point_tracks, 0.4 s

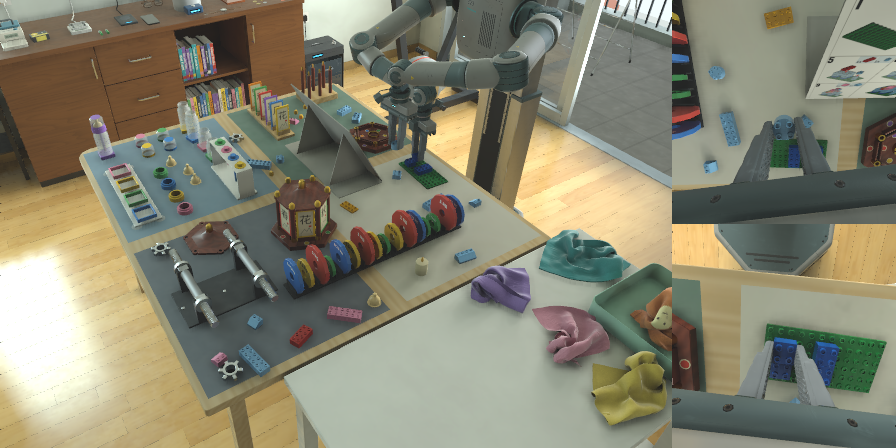R 316 -267 2205, 0 76 65, 48 56 -67, 31. L 208 -280 1972, 1 77 64, -63 -50 60, 30. Base. Camera 2024, 0 -77 -64
0: (419.6, 126.9, 2.128)
1: (413.0, 150.9, 2.222)
2: (420.6, 157.2, 2.188)
10: (397.3, 111.1, 1.896)
11: (390.1, 139.1, 1.988)
12: (400.2, 145.1, 1.957)
base: (0.000, 0.000, 0.000)

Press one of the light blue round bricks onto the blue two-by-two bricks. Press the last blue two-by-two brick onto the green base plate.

0: (418.8, 130.7, 2.137)
1: (413.0, 155.0, 2.228)
2: (419.0, 160.1, 2.201)
10: (397.3, 111.1, 1.896)
11: (393.1, 140.9, 1.978)
12: (397.1, 143.3, 1.966)
